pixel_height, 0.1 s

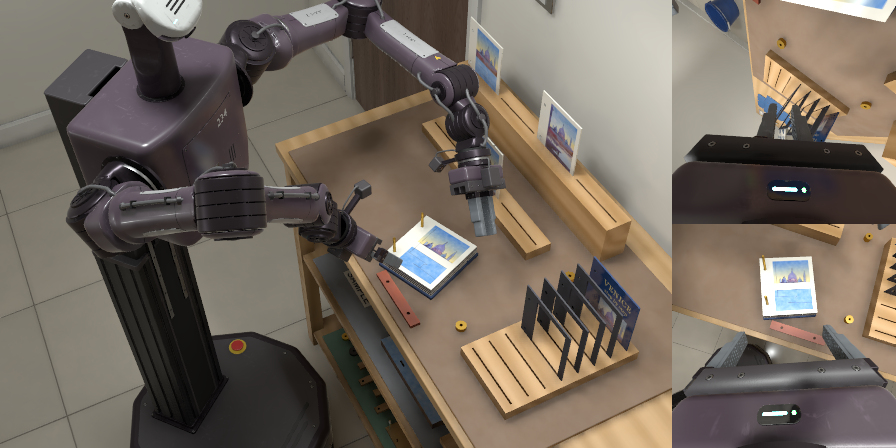R -11 1345 1138, 44 83 35, 72 -9 -68, 110. L 206 1323 1155, 12 62 -77, 71 49 50, 20. Base. Camera 1498, -4 74 67, 100 6 0

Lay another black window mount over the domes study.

R372248153 L496240188508506485500 B500500500
